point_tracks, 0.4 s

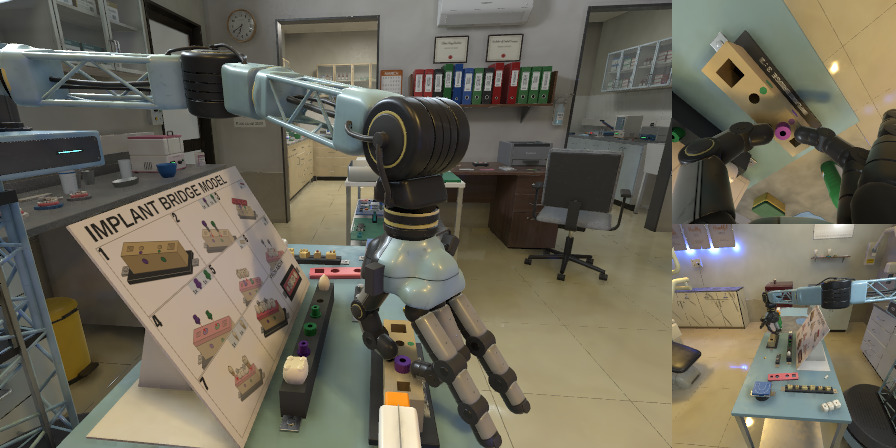R 85 176 450, 1 96 29, 65 21 -73, 25, tips 0 -25 158, 30 125 157, 0 23 160, -30 124 158. Camera 1224, -1 -96 -29
0: (406.8, 276.2, 0.415)
1: (389.0, 355.2, 0.466)
2: (417.0, 372.8, 0.434)
3: (0.000, -0.025, 0.158)
4: (0.030, 0.125, 0.157)
5: (0.000, 0.023, 0.160)
6: (-0.030, 0.124, 0.158)

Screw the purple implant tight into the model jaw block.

0: (406.6, 276.9, 0.417)
1: (384.7, 361.2, 0.457)
2: (420.9, 366.7, 0.446)
6: (-0.030, 0.125, 0.157)
